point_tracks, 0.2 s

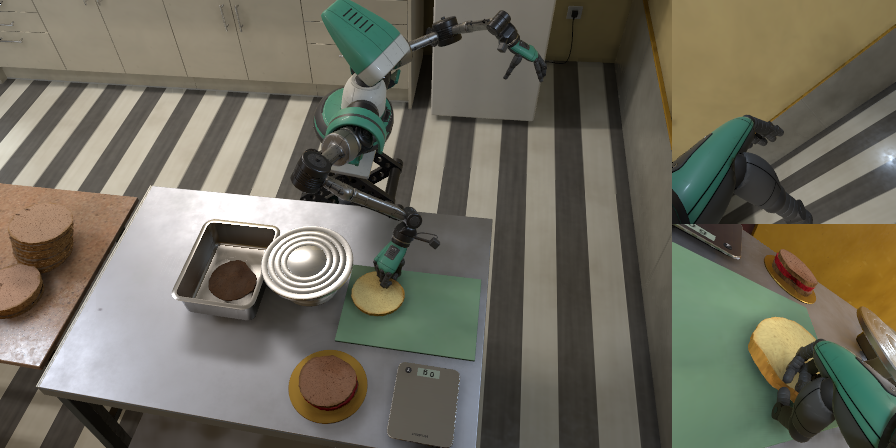R 171 182 1899, 3 71 71, -67 54 -51, 0, tips 18 38 105, 19 59 106, 6 44 69, -10 40 61, -21 40 55. L 648 -507 2123, 9 66 75, -97 -10 21, 96, tips 15 12 123, 21 -106 124, 4 -106 125, -13 -107 122, -28 -104 102. Base. Camera 1566, -9 -66 -75
0: (391.6, 256.0, 1.814)
1: (392.3, 280.0, 1.904)
2: (388.3, 283.9, 1.894)
3: (0.018, 0.038, 0.105)
4: (0.019, 0.059, 0.106)
5: (0.006, 0.044, 0.069)
6: (-0.010, 0.040, 0.061)
7: (-0.021, 0.040, 0.055)
10: (527.6, 45.8, 2.033)
11: (505.4, 75.3, 2.135)
12: (540.2, 76.9, 2.111)
13: (0.015, 0.012, 0.123)
14: (0.021, -0.106, 0.124)
15: (0.004, -0.106, 0.125)
16: (-0.013, -0.107, 0.122)
17: (-0.028, -0.104, 0.102)
base: (0.000, 0.000, 0.000)

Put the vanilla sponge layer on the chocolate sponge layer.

0: (392.0, 255.6, 1.813)
1: (392.7, 279.7, 1.903)
2: (388.7, 283.5, 1.893)
3: (0.018, 0.041, 0.104)
4: (0.019, 0.056, 0.105)
5: (0.006, 0.044, 0.066)
6: (-0.010, 0.040, 0.059)
7: (-0.021, 0.040, 0.053)
10: (527.6, 45.9, 2.033)
11: (505.4, 75.3, 2.135)
12: (540.2, 77.0, 2.111)
